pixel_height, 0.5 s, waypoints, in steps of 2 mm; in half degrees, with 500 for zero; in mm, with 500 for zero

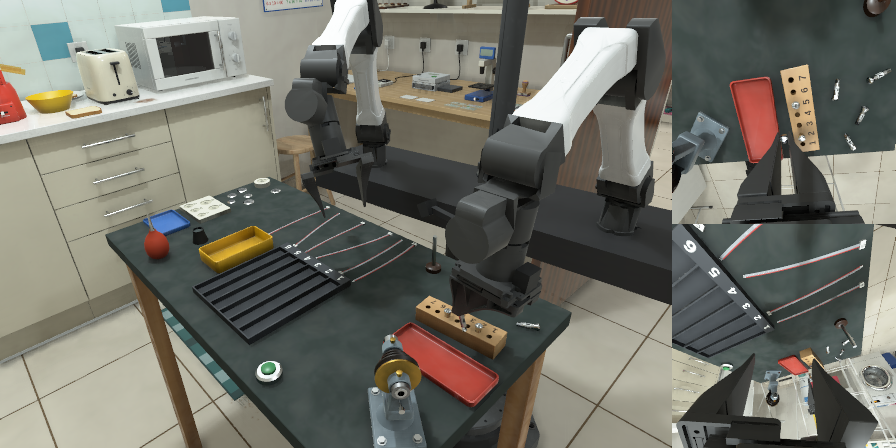R -7 376 764, 21 86 -47, 97 -15 17, 75. L 159 434 529, -7 100 1, 77 5 64, 11. Camera 1311, -3 47 88, 100 5 0

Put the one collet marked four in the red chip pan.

R343205467500500500499 L454323432456516465498
